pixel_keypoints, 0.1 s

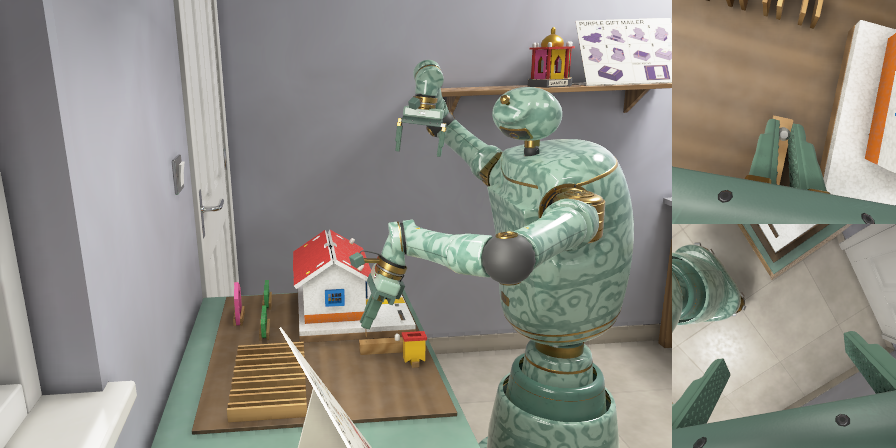R 240 -216 1769, -10 97 23, -96 -16 23, 110. L 69 219 1373, -37 90 22, -8 -27 96, 11. Base. Camera 1479, -3 -96 -28

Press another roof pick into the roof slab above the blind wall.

R586326500603392500559384500 L550553494528621491529627496 B500500500
